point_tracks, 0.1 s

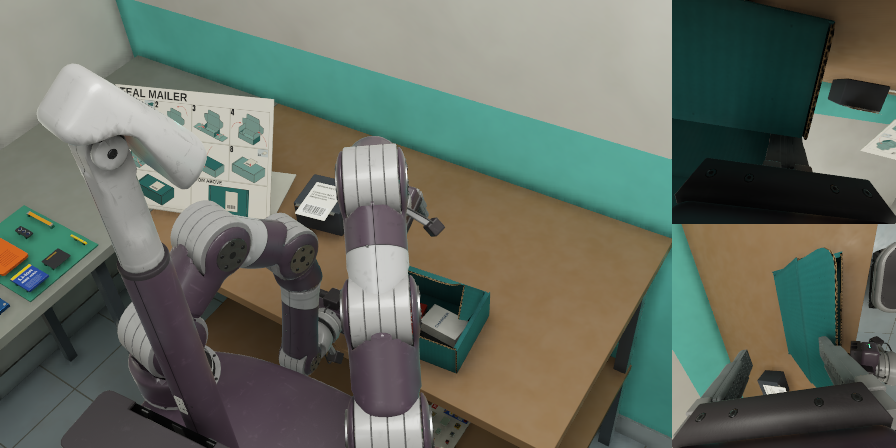R 135 22 1483, 30 41 86, -42 87 -27, 93. L 48 119 1634, 51 -55 66, -86 -29 43, 2. Base. Camera 1311, -11 -72 -69
0: (392.8, 206.9, 1.379)
1: (420.1, 208.5, 1.498)
2: (396.0, 262.1, 1.467)
10: (328.1, 318.9, 1.555)
11: (354.1, 280.1, 1.639)
12: (363.6, 283.6, 1.629)
base: (0.000, 0.000, 0.000)

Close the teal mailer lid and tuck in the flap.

0: (392.1, 214.4, 1.387)
1: (418.1, 220.4, 1.507)
2: (393.0, 272.5, 1.468)
10: (328.2, 318.5, 1.555)
11: (354.4, 280.2, 1.640)
12: (363.0, 283.3, 1.631)
